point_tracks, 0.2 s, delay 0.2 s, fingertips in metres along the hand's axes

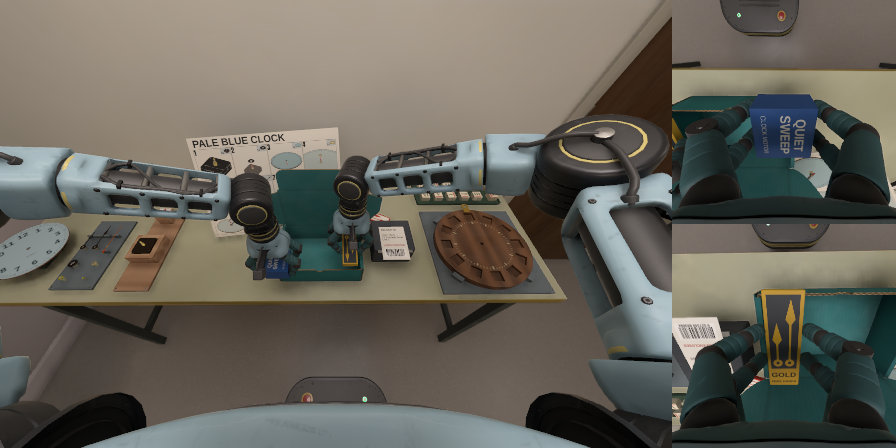R 36 52 607, 0 62 78, -100 1 0, 36, tips 19 -27 130, 19 26 131, -19 26 131, -19 -26 131. L -138 97 547, 0 61 79, -100 0 0, 53, tips 19 34 131, 19 -35 131, -19 -35 131, -19 35 131. Base. Head 0 52. Camera 1461, 0 -61 -79
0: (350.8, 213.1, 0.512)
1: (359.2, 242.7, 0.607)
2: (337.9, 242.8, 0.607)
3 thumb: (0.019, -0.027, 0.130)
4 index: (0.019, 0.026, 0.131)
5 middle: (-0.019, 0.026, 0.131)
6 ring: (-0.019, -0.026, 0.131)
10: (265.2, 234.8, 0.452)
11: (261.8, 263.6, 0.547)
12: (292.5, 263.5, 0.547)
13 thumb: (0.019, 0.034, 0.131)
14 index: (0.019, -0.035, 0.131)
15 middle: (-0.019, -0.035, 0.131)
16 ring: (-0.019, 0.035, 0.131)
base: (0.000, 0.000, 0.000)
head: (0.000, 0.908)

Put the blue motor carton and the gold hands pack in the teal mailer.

0: (333.2, 225.7, 0.589)
1: (342.1, 249.9, 0.684)
2: (324.4, 249.9, 0.684)
3 thumb: (0.019, -0.025, 0.130)
4 index: (0.019, 0.024, 0.131)
5 middle: (-0.019, 0.024, 0.131)
6 ring: (-0.019, -0.024, 0.131)
10: (265.0, 234.8, 0.452)
11: (264.8, 263.7, 0.547)
12: (289.3, 263.6, 0.547)
13 thumb: (0.019, 0.030, 0.130)
14 index: (0.019, -0.028, 0.130)
15 middle: (-0.019, -0.028, 0.130)
16 ring: (-0.019, 0.027, 0.130)
head: (0.000, 0.905)
